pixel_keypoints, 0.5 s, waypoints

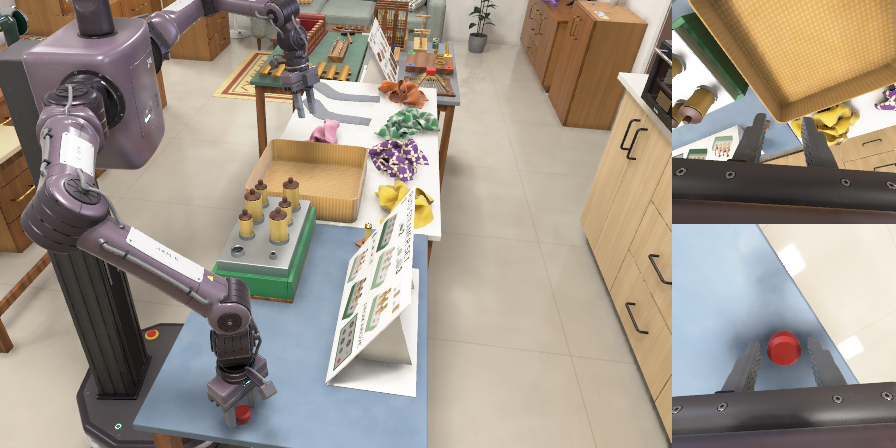R -185 369 1040, -3 81 58, -62 44 -65, 48. L -85 -329 1544, 17 89 43, 65 -43 63, 36. Base. Camera 937, 3 -81 -58

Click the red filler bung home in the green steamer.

R401717499414765491398786507 L462270500476327500464336500
